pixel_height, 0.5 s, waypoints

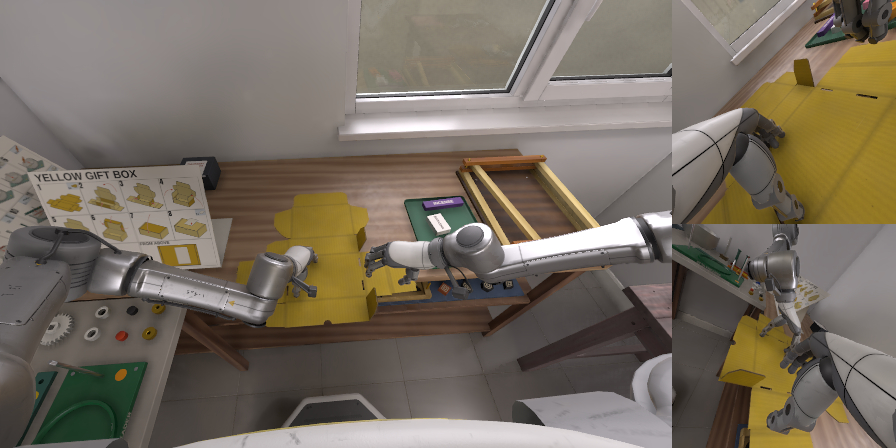R 127 610 321, -20 98 6, -93 -21 29, 68, tips 12 9 134, 25 93 135, 6 94 135, -11 94 131. L -87 685 362, 0 100 1, -28 1 -96, 92, tips 10 5 133, 25 -110 135, 6 -97 134, -11 -105 131. Base. Camera 702, 0 78 63, 100 0 0

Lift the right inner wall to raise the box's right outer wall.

R413269078505501518501t500500500i500500500m500500500r500500500 L305278003500500499499t500496501i500500501m501493502r500500500 B500500500
